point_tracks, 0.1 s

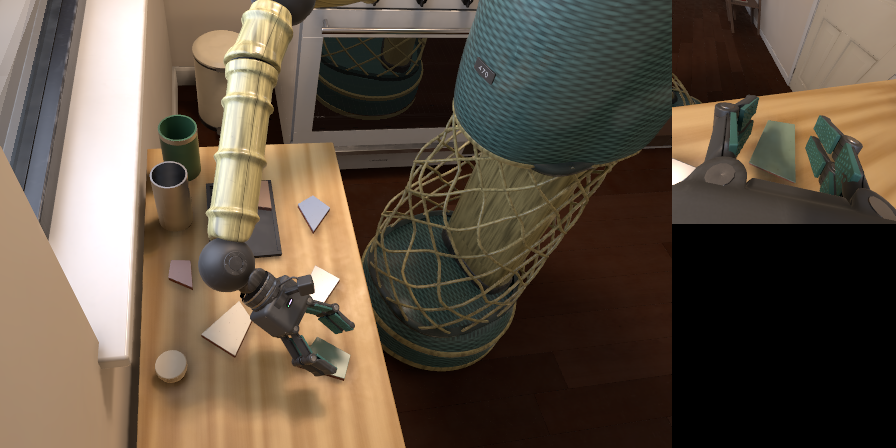R -8 208 938, 70 63 34, -36 72 -59, 74. Camera 925, 12 -60 -79
0: (278.1, 304.4, 0.898)
1: (339.8, 322.6, 0.966)
2: (319.6, 369.5, 0.911)

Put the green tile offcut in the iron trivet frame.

0: (278.3, 304.6, 0.900)
1: (339.9, 323.0, 0.968)
2: (319.5, 369.7, 0.912)
